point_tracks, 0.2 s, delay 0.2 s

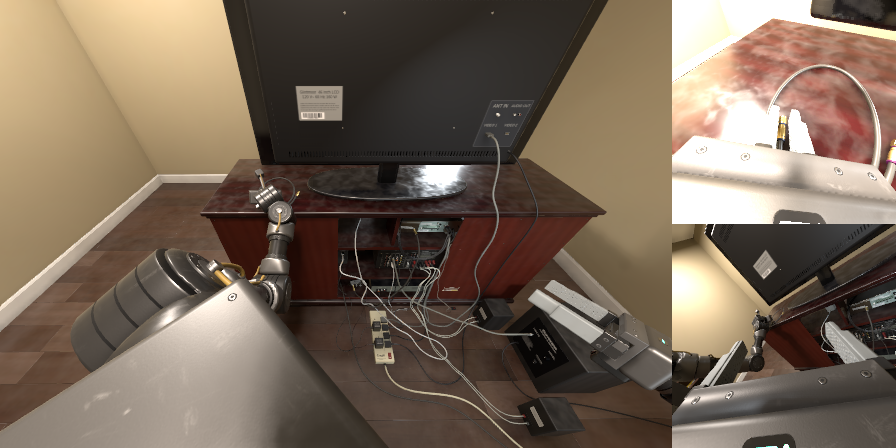R 345 113 362, -51 -51 69, 79 4 62, 110. L -295 -117 908, -38 -18 91, 92 -7 38, 15. Head 45 41. Camera 1160, 0 -75 -66
0: (660.9, 362.6, 0.280)
1: (539.4, 299.8, 0.322)
2: (555.7, 287.2, 0.402)
10: (265.4, 196.2, 0.799)
11: (266.8, 193.9, 0.915)
12: (257.7, 194.1, 0.901)
head: (0.780, 0.722)

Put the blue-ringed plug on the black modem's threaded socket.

0: (661.2, 362.8, 0.280)
1: (539.7, 300.0, 0.322)
2: (555.9, 287.3, 0.402)
10: (261.0, 197.3, 0.797)
11: (264.3, 194.0, 0.912)
12: (259.2, 195.1, 0.907)
head: (0.782, 0.721)
